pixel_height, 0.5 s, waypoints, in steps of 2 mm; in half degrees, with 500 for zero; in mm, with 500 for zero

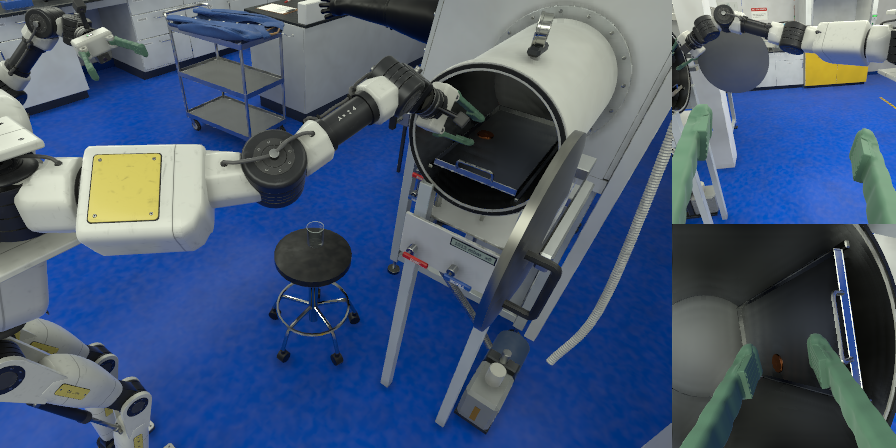R 338 462 909, 76 53 38, -35 82 -45, 43. L -542 391 1081, 71 7 -70, -69 21 -69, 124. Camera 1788, 2 65 76, 100 -3 0

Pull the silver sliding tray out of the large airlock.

R461160618500500500500 L127094654499500500500
